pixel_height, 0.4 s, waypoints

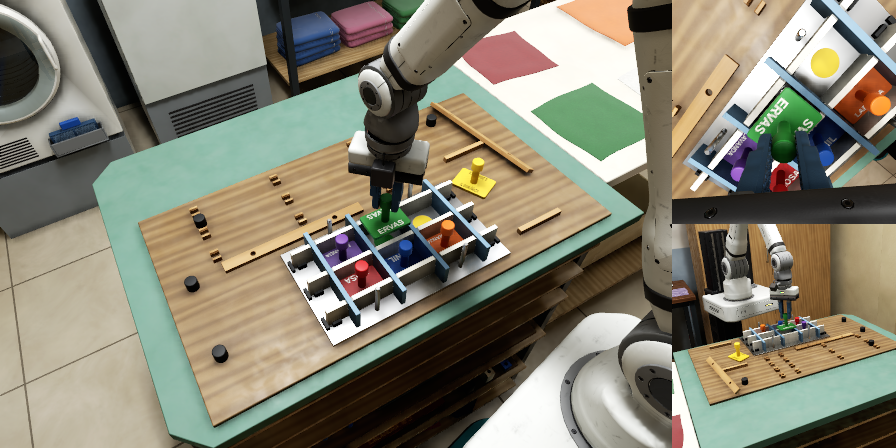R 53 594 540, -1 100 1, 96 1 -29, 20. Base. Camera 719, -4 77 64, 100 5 0

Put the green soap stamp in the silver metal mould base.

R385203120500500500490 B500500500
